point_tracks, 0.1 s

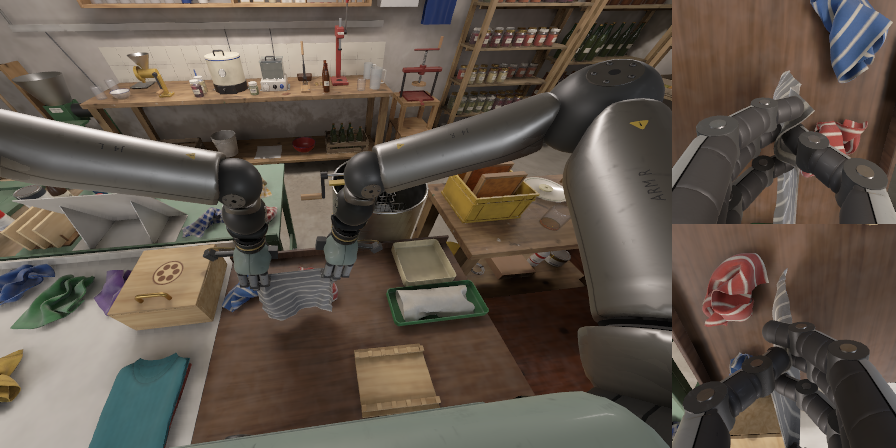R -10 125 591, -19 69 70, 11 73 -68, 0, tips 0 -5 145, 23 -5 144, 0 8 149, -23 -3 145. L -199 142 572, -15 69 70, -11 -72 69, 0, tips 0 8 145, 23 4 144, 0 -9 150, -23 4 144. Base. Camera 780, 0 -69 -73
0: (340.6, 241.7, 0.507)
1: (331.0, 267.0, 0.598)
2: (331.7, 273.5, 0.584)
3: (0.000, -0.005, 0.145)
4: (0.023, -0.005, 0.144)
5: (0.000, 0.008, 0.149)
6: (-0.023, -0.003, 0.145)
10: (251.6, 250.1, 0.488)
11: (257.6, 275.3, 0.579)
12: (256.6, 282.3, 0.565)
13: (0.000, 0.008, 0.145)
14: (0.023, 0.004, 0.144)
15: (0.000, -0.009, 0.150)
16: (-0.023, 0.004, 0.144)
base: (0.000, 0.000, 0.000)

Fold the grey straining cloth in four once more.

0: (338.8, 241.2, 0.509)
1: (331.0, 266.6, 0.601)
2: (331.7, 273.2, 0.587)
3: (0.000, 0.004, 0.140)
5: (0.000, -0.005, 0.144)
6: (-0.023, -0.004, 0.144)
10: (253.8, 249.8, 0.491)
11: (258.6, 274.9, 0.582)
12: (257.6, 281.8, 0.568)
13: (0.000, -0.004, 0.139)
15: (0.000, 0.005, 0.144)
16: (-0.023, 0.005, 0.144)
